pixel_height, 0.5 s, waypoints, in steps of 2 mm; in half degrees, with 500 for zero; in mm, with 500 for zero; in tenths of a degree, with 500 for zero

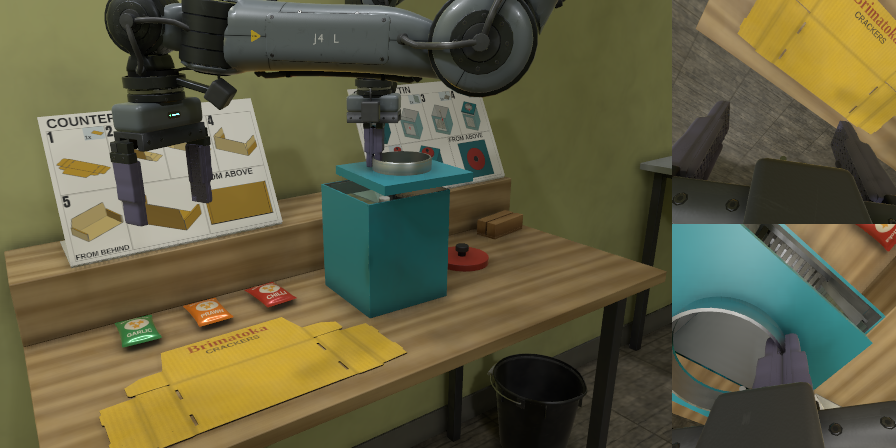R 66 228 1073, 0 100 0, -97 0 23, 5. L -208 187 667, 0 100 0, 53 0 85, 94. Base. Camera 1320, -1 31 95, 100 3 0

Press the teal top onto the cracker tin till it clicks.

R355168537500496499495 L169202567 B500500500
